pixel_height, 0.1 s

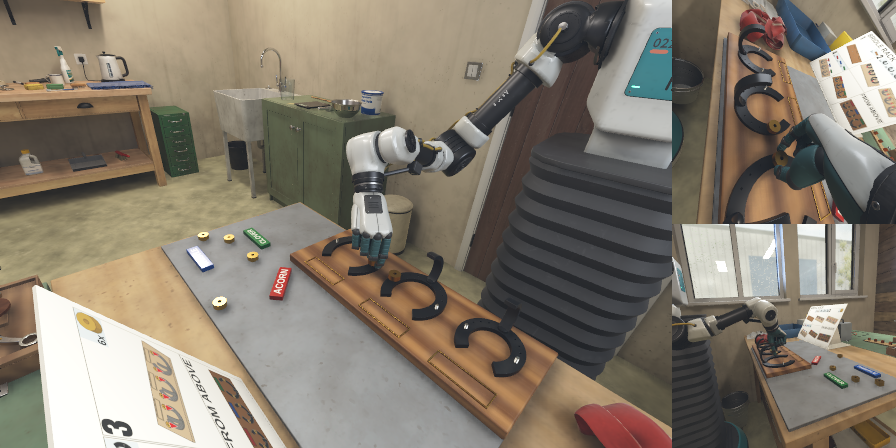R 100 391 543, 0 100 0, 11 0 -99, 9, tips 11 29 124, 19 61 126, 7 45 70, -10 41 61, -22 41 56. Base. Camera 447, 2 50 87, 100 -5 0

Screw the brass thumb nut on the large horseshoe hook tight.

R373258056500500500491t507506499i497495498m500500499r500500500l501500500 B500500500
